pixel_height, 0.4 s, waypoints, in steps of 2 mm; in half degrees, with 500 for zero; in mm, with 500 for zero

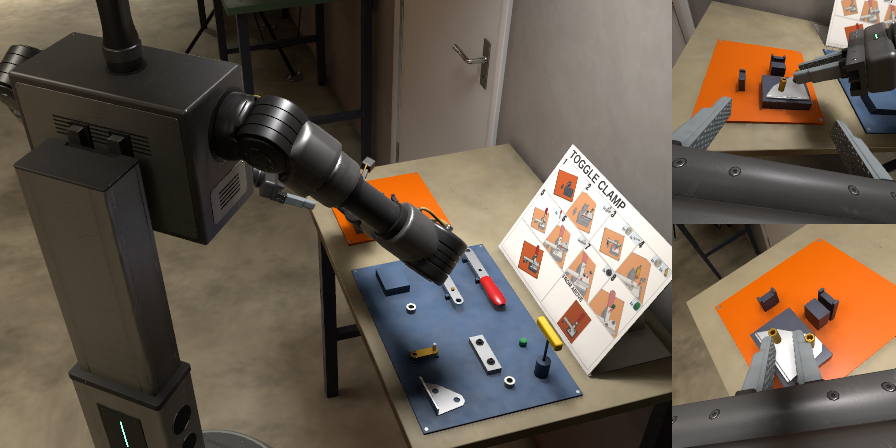R 45 1145 1539, 16 63 76, 98 0 -20, 21. L -88 1121 1560, 91 41 6, 6 0 -100, 110. Camera 2086, -1 62 79, 100 2 0

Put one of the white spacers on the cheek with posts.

R382221472502519500500 L308189482
